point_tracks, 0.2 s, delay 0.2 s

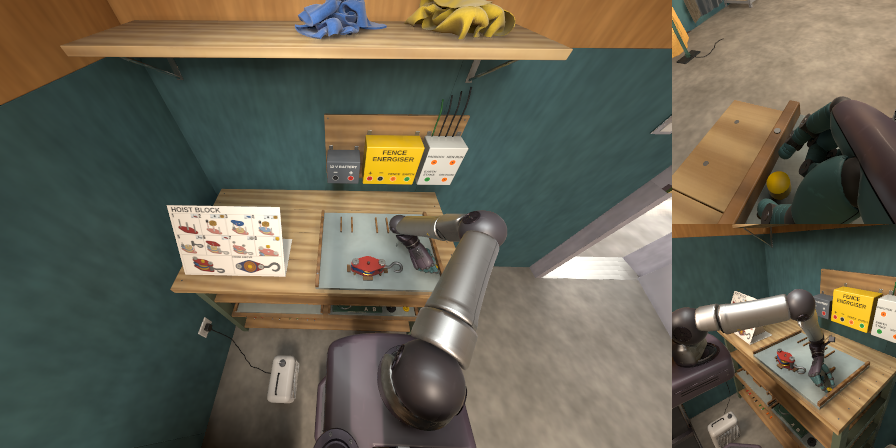R 407 169 921, 68 42 61, 9 77 -63, 25, tips 15 19 124, 15 74 125, 7 44 74, -10 40 66, -22 39 60. Base. Camera 866, 0 -63 -78
0: (421.1, 254.4, 0.848)
1: (432.1, 259.4, 0.935)
2: (436.1, 269.1, 0.907)
3: (0.015, 0.019, 0.124)
4: (0.015, 0.074, 0.125)
5: (0.007, 0.044, 0.074)
6: (-0.010, 0.040, 0.066)
7: (-0.022, 0.039, 0.060)
base: (0.000, 0.000, 0.000)

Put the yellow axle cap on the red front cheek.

0: (420.2, 256.2, 0.857)
1: (431.1, 260.9, 0.944)
2: (435.1, 270.6, 0.916)
4: (0.015, 0.075, 0.125)
5: (0.007, 0.043, 0.073)
7: (-0.021, 0.039, 0.059)
